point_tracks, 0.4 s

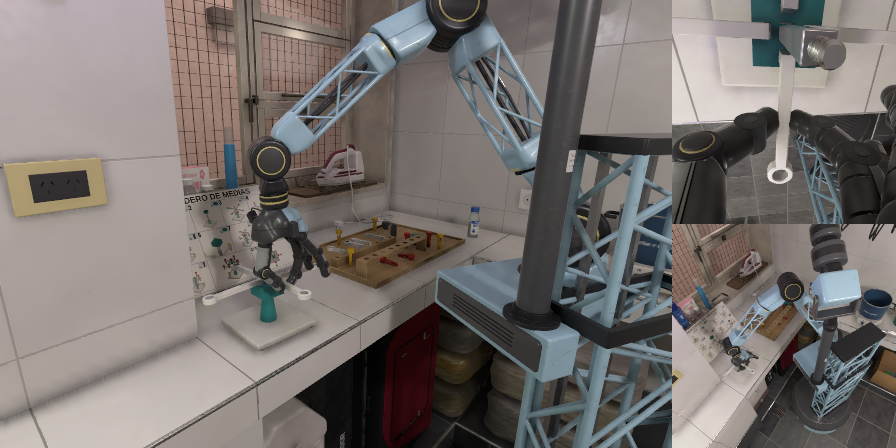R -114 128 869, 7 94 33, 72 -28 64, 4, tips 0 -15 175, 30 95 176, 0 12 178, -30 94 176. Base. Camera 503, 1 -96 -27
0: (277.3, 230.0, 0.830)
1: (279.6, 282.1, 0.861)
2: (288.3, 278.0, 0.877)
3: (0.000, -0.015, 0.175)
4: (0.030, 0.095, 0.176)
5: (0.000, 0.012, 0.178)
6: (-0.030, 0.094, 0.176)
base: (0.000, 0.000, 0.000)

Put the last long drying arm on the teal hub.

0: (277.8, 235.7, 0.833)
1: (280.7, 287.0, 0.866)
2: (287.9, 283.6, 0.879)
3: (0.000, 0.003, 0.166)
5: (0.000, -0.018, 0.163)
